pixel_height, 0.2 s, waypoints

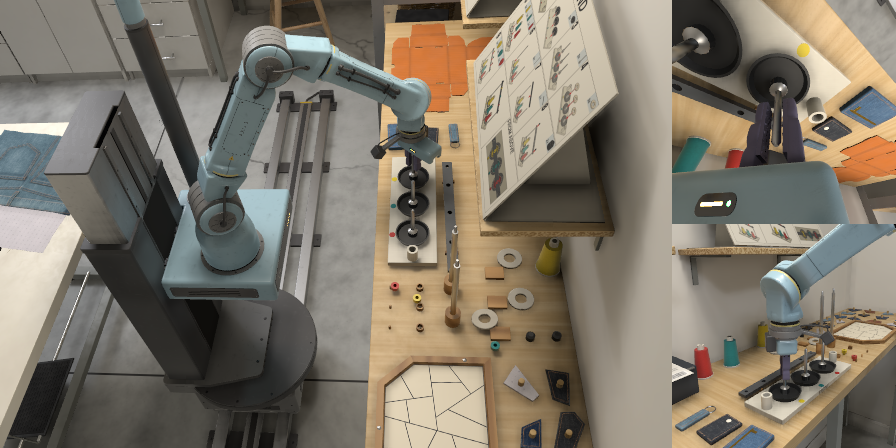R 75 1095 1088, 0 100 1, -68 -1 73, 14. Base. Camera 1169, -8 77 64, 100 10 0

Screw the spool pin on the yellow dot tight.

R410161075500447499500 B500500500
